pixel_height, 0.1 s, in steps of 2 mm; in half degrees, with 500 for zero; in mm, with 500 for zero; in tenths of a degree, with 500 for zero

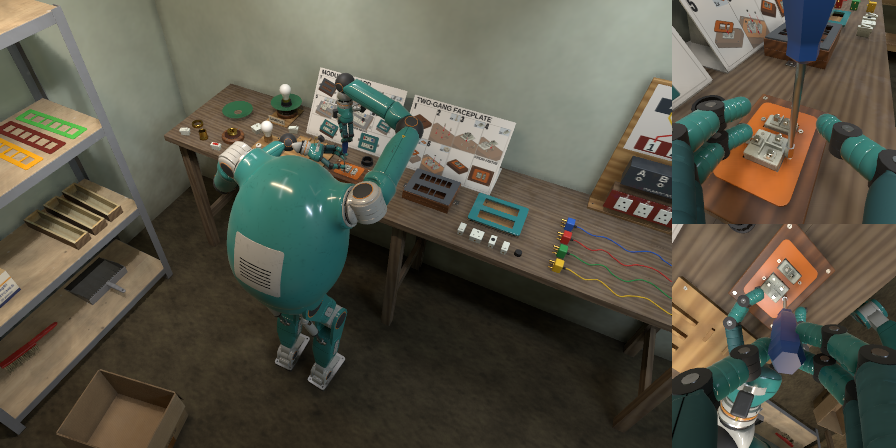R 30 1129 1511, 0 100 2, 32 2 -95, 12, tips 0 -15 145, 12 17 146, -12 12 146. L 24 1257 1521, 94 33 -11, -12 1 -99, 50, tips 0 34 145, 12 -33 147, -12 -33 147. Base. Camera 2171, 0 73 68, 100 0 0

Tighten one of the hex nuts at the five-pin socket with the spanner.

R344136520499554501488t500517492i500483493m500490496 L342160457500500500501t500501500i500500500m500500500 B500500500
